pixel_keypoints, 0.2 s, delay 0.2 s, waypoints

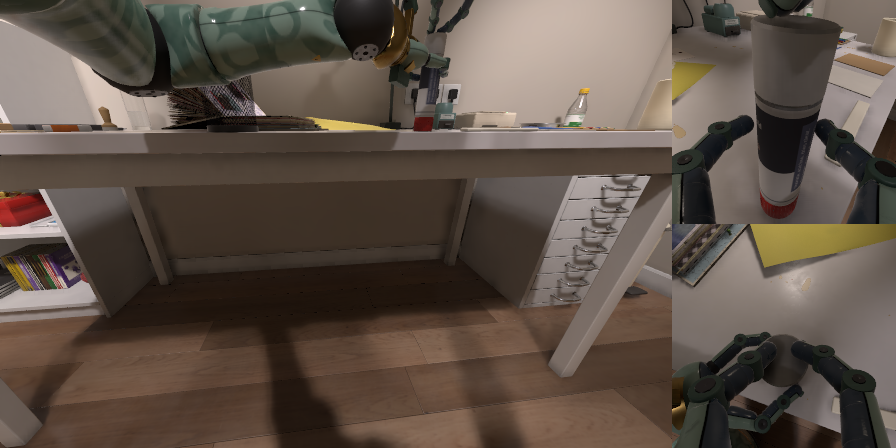R 156 -301 344, -34 40 85, 89 -16 43, 7, tips 0 -9 97, 0 9 97. L 152 -243 366, 71 -13 69, 70 28 -66, 34, tips 0 23 97, 0 -22 97. Head 39 23. Camera 756, 0 -92 -39

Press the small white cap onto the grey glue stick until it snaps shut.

R675093521592214515604220514t500501500i500500501 L551231503609273498574282506t500500500i500499500
